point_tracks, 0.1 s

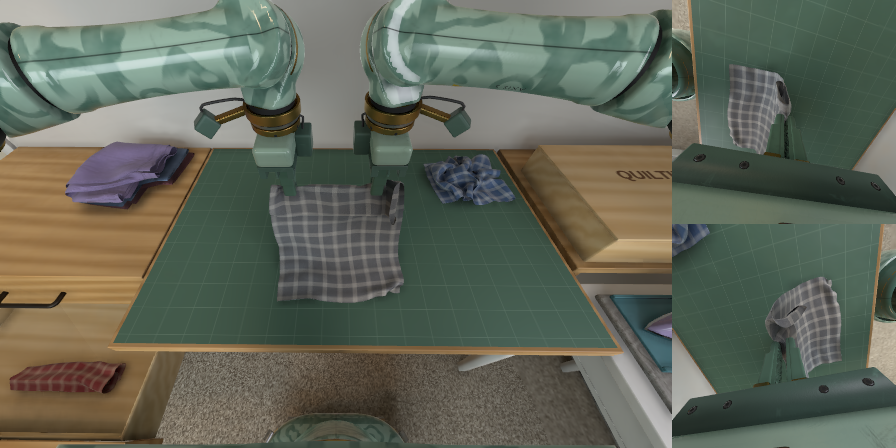R 70 -67 429, 0 56 83, 0 83 -56, 8. L -79 -64 429, 0 57 82, 0 -82 57, 2. Base. Head 0 52. Camera 1281, 0 -62 -78
0: (388.0, 120.9, 0.330)
1: (374.9, 178.0, 0.437)
2: (376.4, 190.0, 0.421)
10: (275.5, 122.7, 0.330)
11: (289.8, 180.8, 0.436)
12: (288.4, 190.4, 0.423)
base: (0.000, 0.000, 0.000)
head: (0.002, 0.901)

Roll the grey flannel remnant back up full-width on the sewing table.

0: (383.2, 129.2, 0.364)
1: (372.1, 180.5, 0.471)
2: (373.2, 190.5, 0.457)
10: (281.1, 131.1, 0.365)
11: (293.3, 182.1, 0.471)
12: (291.9, 192.4, 0.457)
head: (0.002, 0.902)
